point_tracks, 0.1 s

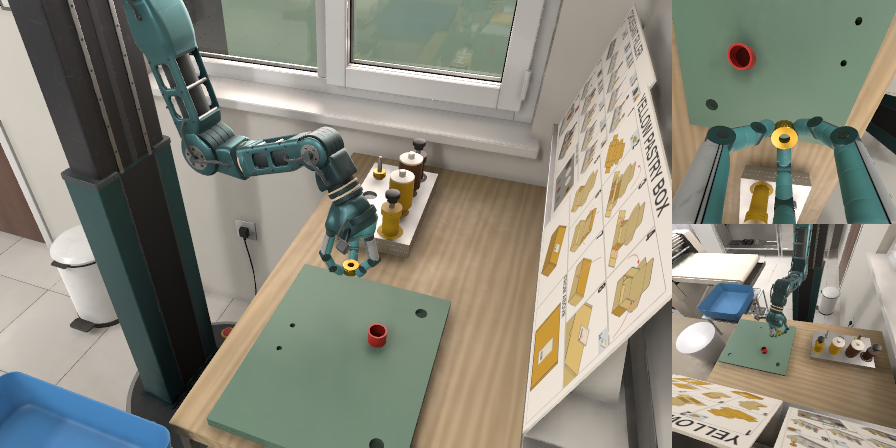R 29 80 1016, 1 79 61, -76 -39 52, 27, tips 0 -21 152, 19 11 152, -19 11 152. Base. Camera 810, -1 -79 -61
0: (350.7, 214.5, 0.943)
1: (359.7, 269.5, 1.003)
2: (340.8, 259.0, 1.028)
3: (0.000, -0.021, 0.152)
4: (0.019, 0.011, 0.152)
5: (-0.019, 0.011, 0.152)
base: (0.000, 0.000, 0.000)

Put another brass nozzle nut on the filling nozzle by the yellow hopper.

0: (340.2, 196.1, 0.981)
1: (347.2, 247.9, 1.047)
2: (333.8, 242.0, 1.062)
3: (0.000, -0.007, 0.145)
4: (0.001, 0.001, 0.142)
5: (-0.001, 0.001, 0.142)
